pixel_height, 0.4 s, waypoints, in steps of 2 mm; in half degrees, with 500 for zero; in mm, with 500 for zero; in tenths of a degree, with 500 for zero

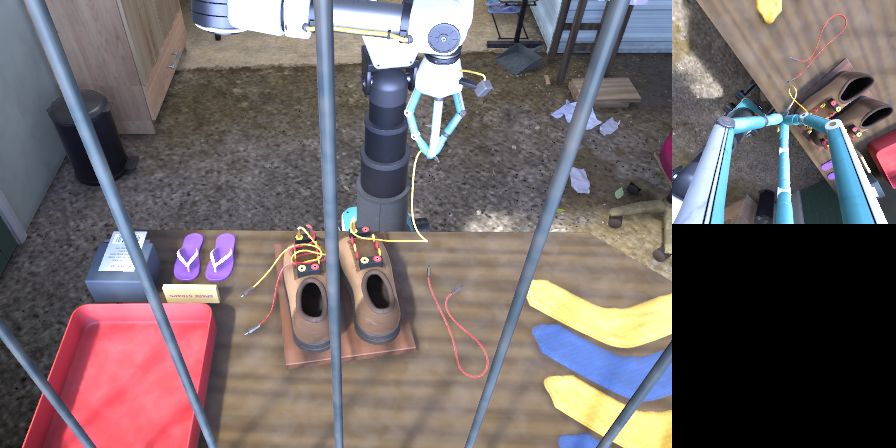R 168 727 887, 0 100 0, -91 0 -42, 1, tips 0 -9 198, 3 3 199, -6 4 198. Base. Camera 1835, -1 72 69, 100 2 0

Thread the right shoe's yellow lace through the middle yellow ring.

R449105598500569501499t500505498i494495497m505497497 B500500500
